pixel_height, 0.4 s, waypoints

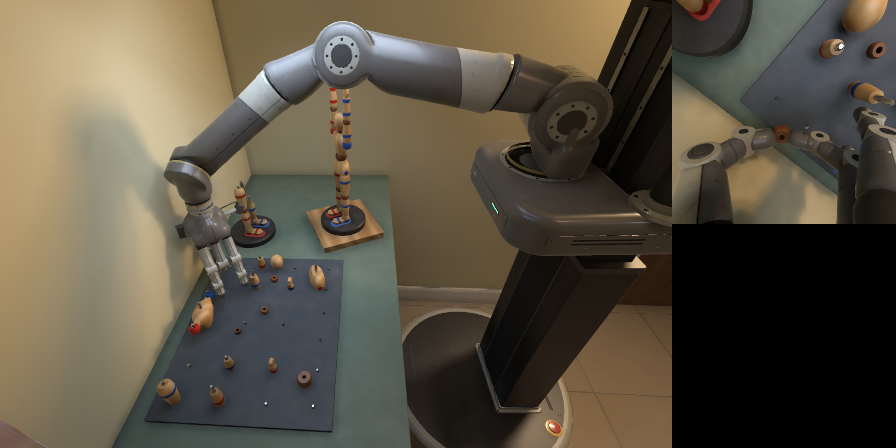R -340 636 631, -5 100 -3, 61 0 -79, 15, tips 0 -23 158, 30 99 175, 0 15 160, -30 96 176. Base. Camera 692, -2 63 78, 100 4 0

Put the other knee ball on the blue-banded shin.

R216240119500500500486t500504498i500496501m500492497r500498500 B500500501
